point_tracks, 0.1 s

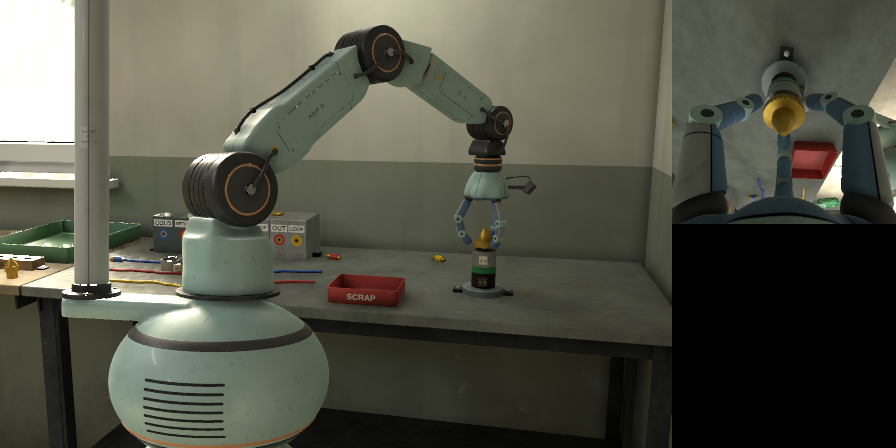R 326 33 1536, 0 98 18, -64 14 -75, 56, tips 0 -36 147, 32 18 147, -31 18 146. Base. Camera 422, 0 -98 -17
0: (486.2, 183.3, 1.515)
1: (492.5, 235.3, 1.565)
2: (475.6, 240.7, 1.507)
3: (0.000, -0.036, 0.147)
4: (0.032, 0.018, 0.147)
5: (-0.031, 0.018, 0.146)
base: (0.000, 0.000, 0.000)

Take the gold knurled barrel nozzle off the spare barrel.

0: (486.2, 183.2, 1.515)
1: (490.0, 236.0, 1.557)
2: (478.2, 239.8, 1.516)
3: (0.000, -0.024, 0.147)
4: (0.022, 0.012, 0.147)
5: (-0.021, 0.012, 0.146)
